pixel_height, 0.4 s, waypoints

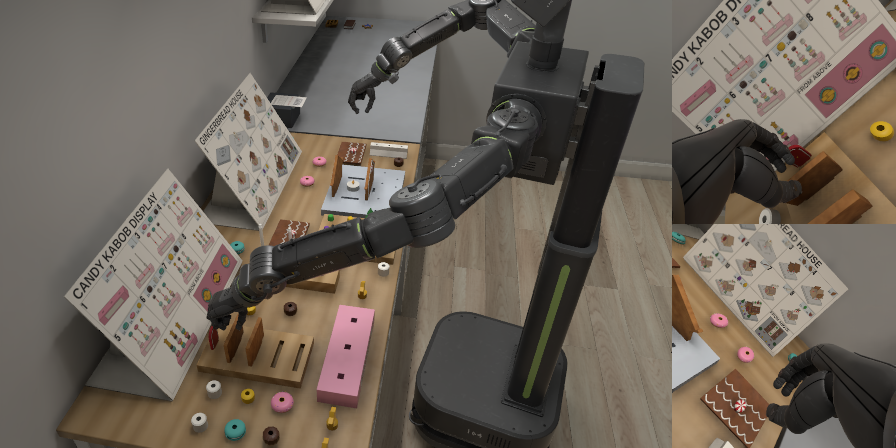R 72 806 1604, 0 100 0, -100 0 7, 17, tips 13 25 104, 20 54 105, 5 54 105, -8 34 56, -18 33 50. L -222 872 790, 0 100 0, 98 0 -20, 17, tips 12 -25 105, 20 -55 105, 5 -54 105, -8 -34 56, -18 -33 50. Base. Camera 969, -1 62 79, 100 1 0

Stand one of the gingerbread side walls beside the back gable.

R361109163500500500501t500500500m500501499r500500500l500500500 L231321097500501500501t500500500i499499501m499500501r500499500l500500501
